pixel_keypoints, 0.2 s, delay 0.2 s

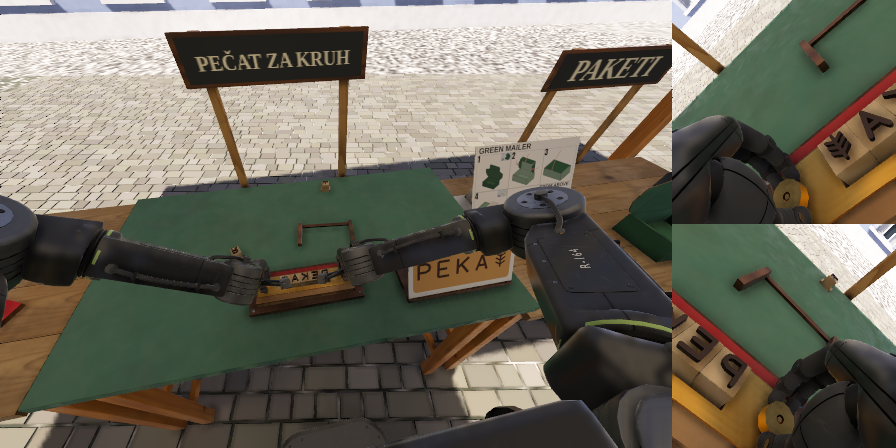R 22 131 656, 0 70 72, -15 -71 69, 19, tips 13 24 104, 20 55 105, 5 56 105, -8 34 48, -18 34 43. L -184 157 630, 0 70 71, 22 69 -68, 19, tips 13 -24 104, 20 -55 105, 5 -57 105, -8 -35 48, -18 -35 43. Base. Camera 612, 0 -69 -73

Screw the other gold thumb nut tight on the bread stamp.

R507530498503576510508566490t501511497i499493498m500494498r499501499l500501499 L416548497424594510430584489t500487496i499505498m500506498r500499499l500501500 B500500500
